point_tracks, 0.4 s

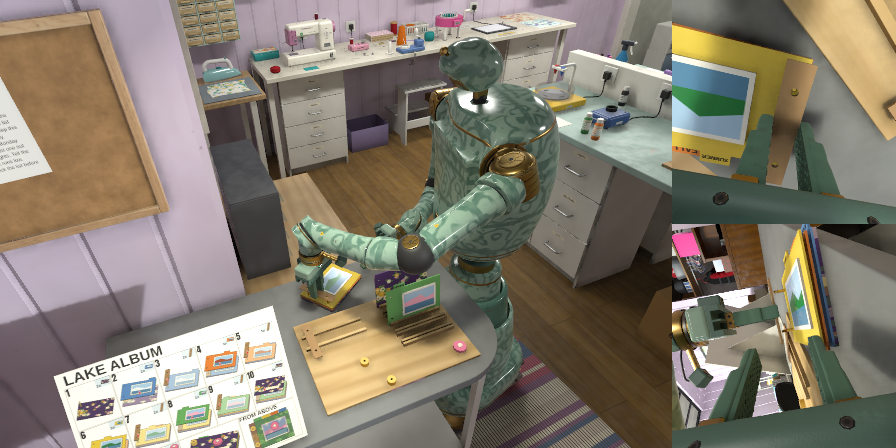R 84 109 1337, -78 53 -33, 17 69 70, 42. L -54 191 1254, 7 81 59, -54 53 -66, 21. Base. Camera 936, -7 -81 -59
0: (391.7, 237.3, 1.377)
1: (361.4, 252.0, 1.315)
2: (363.9, 264.9, 1.359)
10: (311.7, 258.0, 1.183)
11: (311.9, 294.3, 1.240)
12: (320.0, 285.4, 1.267)
base: (0.000, 0.000, 0.000)

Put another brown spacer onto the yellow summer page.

0: (391.7, 237.5, 1.377)
1: (361.4, 252.0, 1.315)
2: (363.9, 265.0, 1.359)
10: (311.9, 258.8, 1.185)
11: (314.3, 292.8, 1.249)
12: (318.2, 288.4, 1.262)
